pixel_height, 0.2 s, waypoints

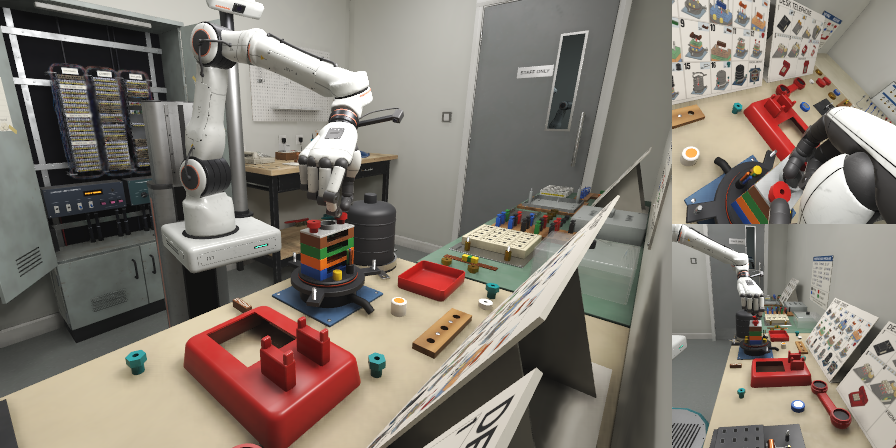R 9 189 697, 0 100 -3, -33 -3 -94, 15, tips 24 41 154, 24 92 157, 9 61 105, -14 57 94, -31 55 84. Base. Camera 361, 0 29 96, 100 -1 0

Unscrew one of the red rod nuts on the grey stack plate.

R338216169500590502501t500499500i501499500m500500500r500501499l501501499 B500500500
